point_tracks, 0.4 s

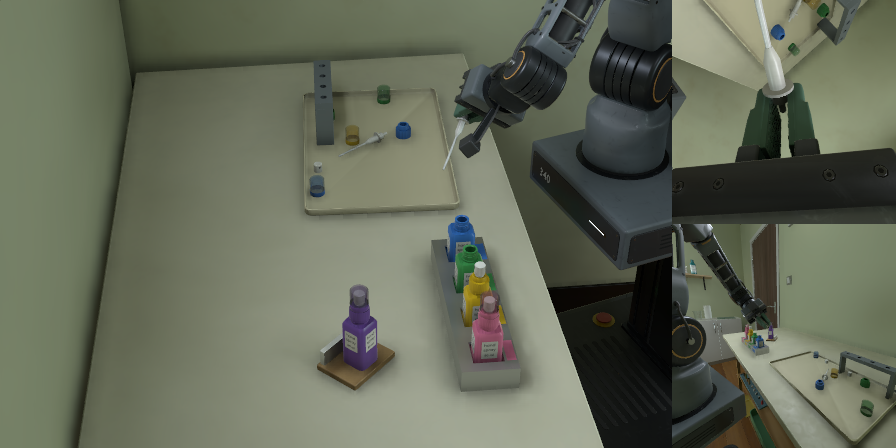R 208 -182 1764, -39 13 91, -86 -41 -30, 10. Base. Camera 1082, -3 -81 -58
0: (507.5, 88.7, 1.655)
1: (475.2, 111.5, 1.769)
2: (459.3, 103.0, 1.759)
base: (0.000, 0.000, 0.000)

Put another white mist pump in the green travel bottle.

0: (554.4, 123.7, 1.579)
1: (494.8, 126.9, 1.677)
2: (485.8, 125.1, 1.664)
